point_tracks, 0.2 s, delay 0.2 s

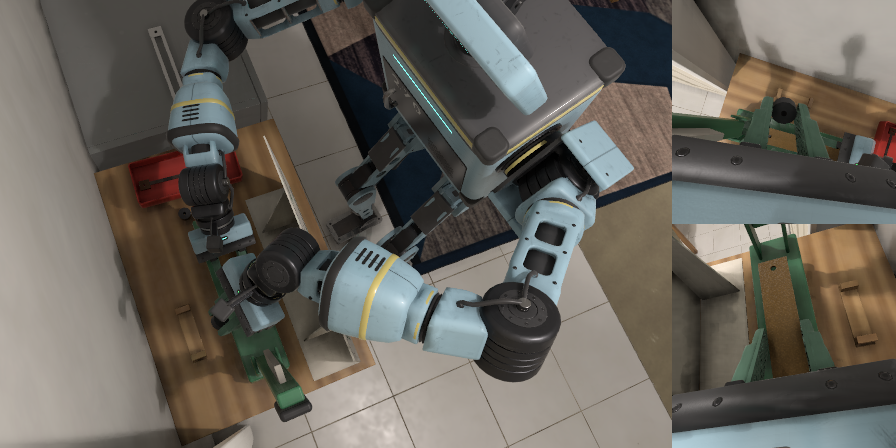R -194 108 1159, 19 85 49, -92 33 -23, 37. L -184 153 957, -57 50 65, -47 -85 24, 25. Base. Camera 1264, 12 -31 -94
0: (217.4, 226.1, 1.100)
1: (248.9, 273.3, 1.165)
2: (221.1, 283.7, 1.152)
10: (256.8, 286.4, 0.879)
11: (214.8, 306.0, 0.963)
12: (226.6, 331.1, 0.952)
base: (0.000, 0.000, 0.000)

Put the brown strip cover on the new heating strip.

0: (217.9, 228.0, 1.111)
1: (246.8, 275.5, 1.175)
2: (223.9, 284.1, 1.165)
10: (257.0, 286.6, 0.879)
11: (218.1, 313.0, 0.959)
12: (223.4, 324.2, 0.955)
